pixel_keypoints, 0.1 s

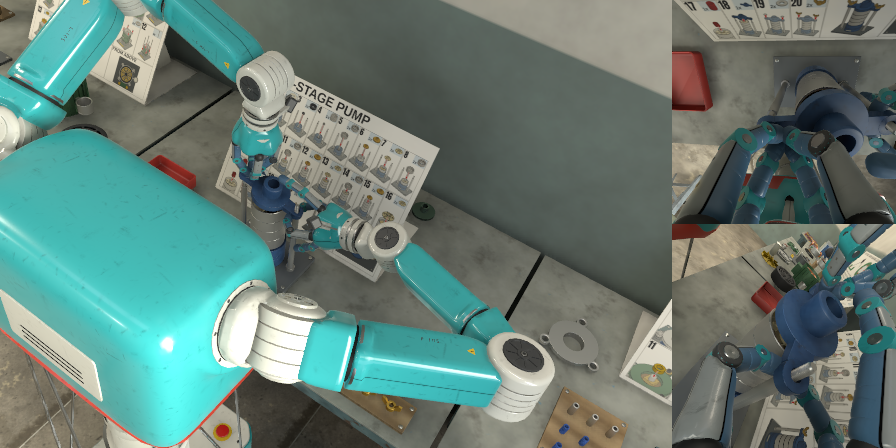R -84 -19 1144, -83 -27 48, 54 -57 62, 4, tips 0 -9 113, 76 0 122, 0 9 112, -82 0 118. L -150 -98 1128, -20 59 78, 96 -3 26, 0, tips 0 6 124, 8 0 123, 0 -6 124, -7 0 124. Base. Camera 1004, 13 -67 -74

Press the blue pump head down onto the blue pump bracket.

R509511500452488501457479498t500505495i500500500m500493494r505500503 L424338491430410494404410488t500518500i517500500m500482500r483500499 B500500500
